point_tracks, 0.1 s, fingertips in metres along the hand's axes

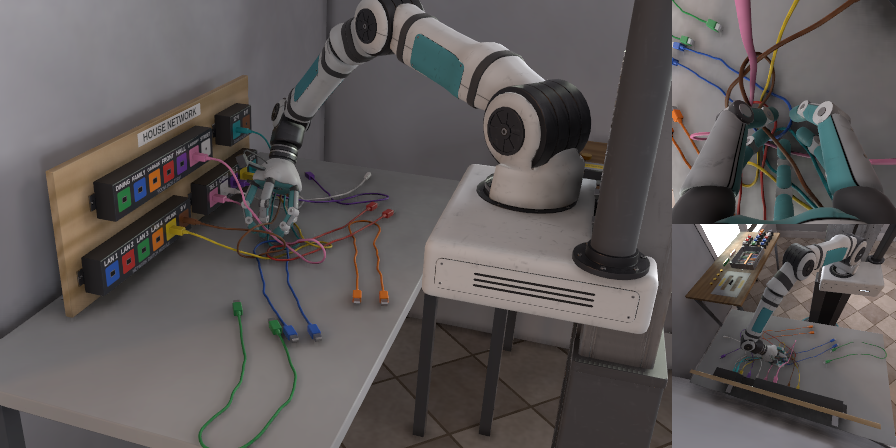R -143 11 1584, -19 96 -21, 19 25 95, 34, tips 0 -25 147, 24 -8 147, 14 20 147, -15 21 147, -24 -8 147. Base. Camera 707, 3 -91 -41
0: (278.2, 173.8, 1.609)
1: (262.8, 224.9, 1.558)
2: (270.0, 231.3, 1.609)
3 thumb: (0.000, -0.025, 0.147)
4 index: (0.024, -0.008, 0.147)
5 middle: (0.014, 0.020, 0.147)
6 ring: (-0.015, 0.021, 0.147)
7 little: (-0.024, -0.008, 0.147)
base: (0.000, 0.000, 0.000)

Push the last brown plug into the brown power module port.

0: (278.9, 173.7, 1.611)
1: (264.2, 225.5, 1.565)
2: (270.0, 230.5, 1.606)
3 thumb: (0.000, -0.019, 0.147)
4 index: (0.019, -0.006, 0.147)
5 middle: (0.010, 0.015, 0.147)
6 ring: (-0.013, 0.018, 0.147)
7 little: (-0.019, -0.006, 0.147)
